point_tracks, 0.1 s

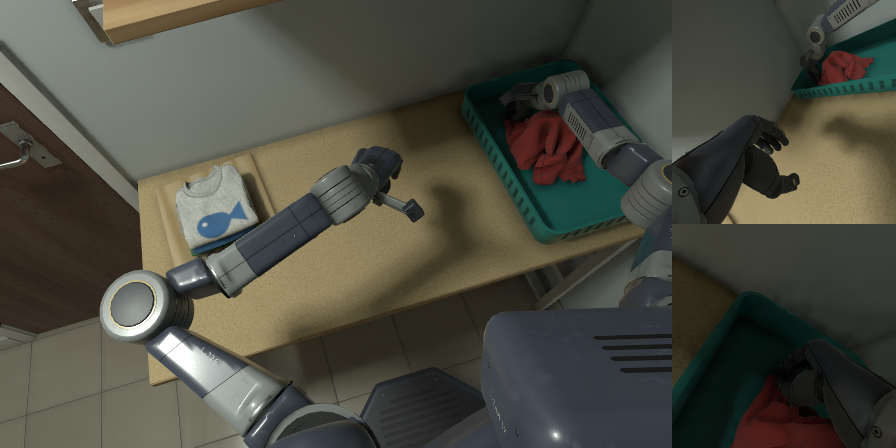R 468 -278 1077, 9 46 88, -5 -88 47, 0, tips 16 47 121, 22 58 126, 4 54 125, -13 52 122, -27 53 110. L 98 -73 801, 16 31 94, -40 89 -22, 45, tips 15 -17 124, 21 -77 125, 4 -77 125, -12 -77 122, -27 -79 109. Base. Camera 1687, -9 -46 -88
0: (528.0, 82.1, 0.971)
1: (514.0, 120.0, 1.072)
2: (512.0, 114.2, 1.082)
3: (0.016, 0.047, 0.121)
4: (0.022, 0.058, 0.126)
5: (0.004, 0.054, 0.125)
6: (-0.013, 0.052, 0.122)
7: (-0.027, 0.053, 0.110)
10: (381.9, 157.7, 0.689)
11: (378.8, 200.2, 0.794)
12: (391.2, 171.4, 0.809)
13: (0.015, -0.017, 0.124)
14: (0.021, -0.077, 0.125)
15: (0.004, -0.077, 0.125)
16: (-0.012, -0.077, 0.122)
17: (-0.027, -0.079, 0.109)
base: (0.000, 0.000, 0.000)

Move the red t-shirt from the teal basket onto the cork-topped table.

0: (528.1, 81.8, 0.972)
1: (514.1, 119.6, 1.073)
2: (512.2, 113.8, 1.082)
3: (0.016, 0.044, 0.121)
4: (0.021, 0.054, 0.124)
5: (0.004, 0.056, 0.124)
6: (-0.013, 0.058, 0.122)
7: (-0.027, 0.058, 0.110)
10: (382.1, 157.7, 0.688)
11: (378.9, 200.3, 0.794)
12: (391.3, 171.5, 0.808)
